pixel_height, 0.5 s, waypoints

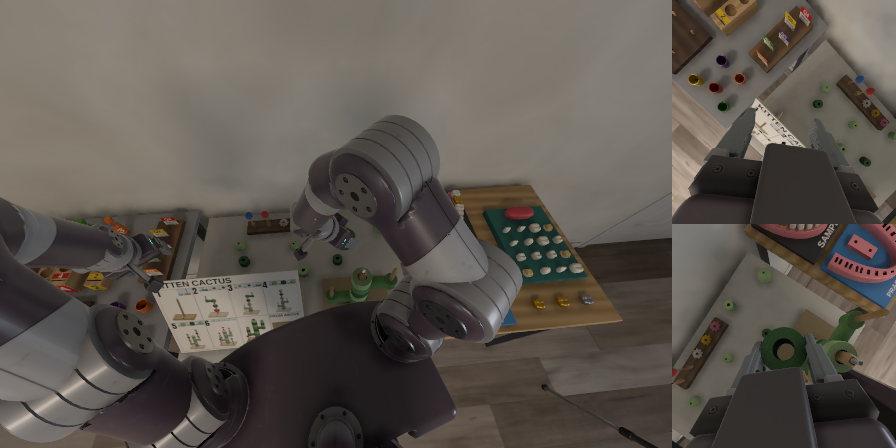R 25 613 356, 37 87 31, 73 -7 -68, 56. L -459 564 264, -28 90 33, 76 0 65, 78. Base. Head -20 57. Camera 946, 0 84 55, 100 0 0

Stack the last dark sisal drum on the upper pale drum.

R356248367513563488490 L148259382 B500500500
